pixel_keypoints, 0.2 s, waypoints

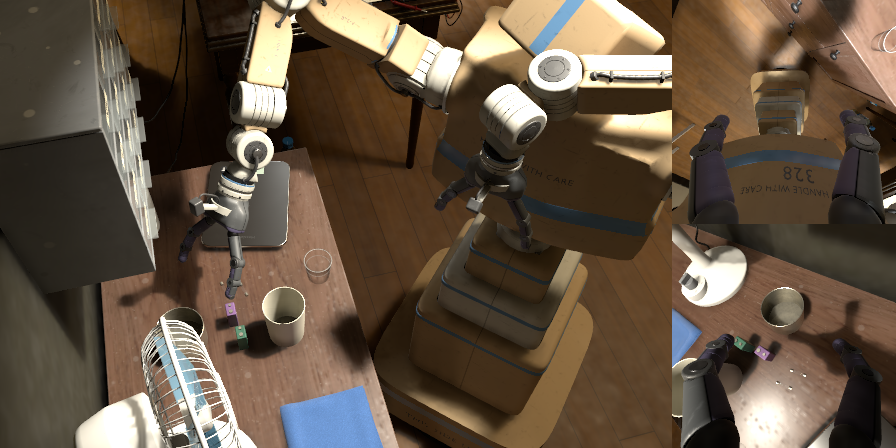R -226 84 1225, -35 91 24, -72 -42 56, 118, tips 0 -67 146, 0 67 147. L 236 -3 1124, 0 59 81, -86 -41 30, 126, tips 0 75 146, 0 -74 147. Camera 1148, 0 -59 -81

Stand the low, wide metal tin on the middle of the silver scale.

R387492505396613510333560488t500500500i500501500 L658424500604469500687524500
